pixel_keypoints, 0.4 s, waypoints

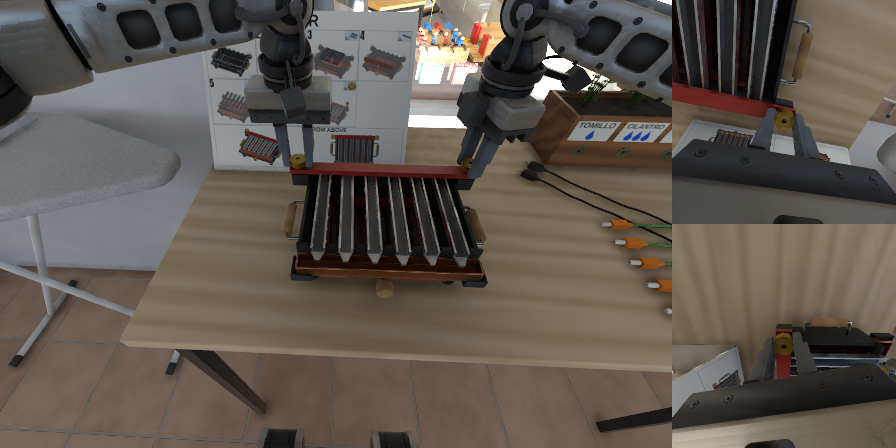R 217 -97 463, 0 65 76, 20 74 -64, 25. L -62 -108 469, 0 66 75, -100 -3 3, 25. Base. Head 1 49. Camera 408, 0 -66 -75

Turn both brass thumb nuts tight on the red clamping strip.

R666296498625394505643425488 L452288498445399500478402498 B500500500 E500500
